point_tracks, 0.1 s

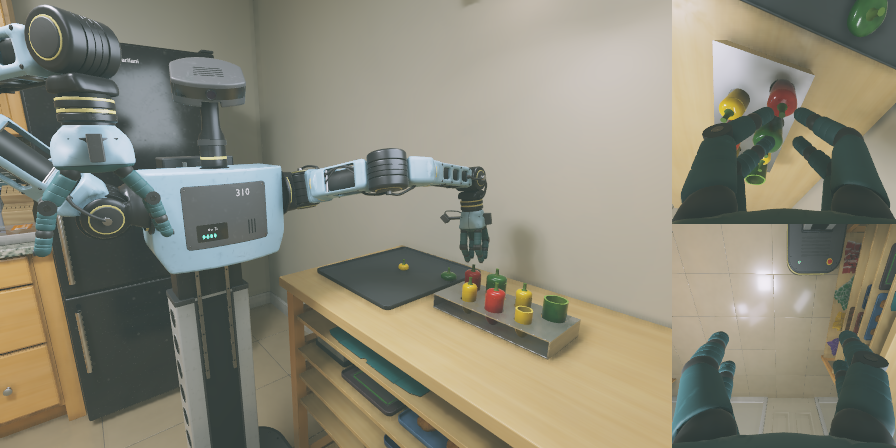R -294 11 449, 1 97 23, 80 -15 58, 112, tips 19 -66 131, 19 66 131, -19 66 131, -19 -66 131. L 402 91 1001, 14 98 14, 59 -20 78, 20, tips 18 18 131, 19 -18 131, -19 -18 131, -19 18 131. Base. Camera 1330, -1 -97 -23
0: (90.5, 135.6, 0.421)
1: (41.1, 240.7, 0.411)
2: (162.5, 223.7, 0.488)
3: (0.019, -0.066, 0.131)
4: (0.019, 0.066, 0.131)
5: (-0.019, 0.066, 0.131)
6: (-0.019, -0.066, 0.131)
10: (471.5, 213.6, 0.984)
11: (476.9, 252.9, 1.017)
12: (473.0, 256.6, 0.986)
13: (0.018, 0.018, 0.131)
14: (0.019, -0.018, 0.131)
15: (-0.019, -0.018, 0.131)
16: (-0.019, 0.018, 0.131)
base: (0.000, 0.000, 0.000)

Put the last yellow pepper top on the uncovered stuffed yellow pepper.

0: (90.4, 135.5, 0.421)
1: (41.0, 240.7, 0.411)
2: (162.4, 223.7, 0.488)
10: (453.1, 211.4, 1.042)
11: (457.0, 248.6, 1.077)
12: (452.7, 252.0, 1.046)
14: (0.019, -0.019, 0.131)
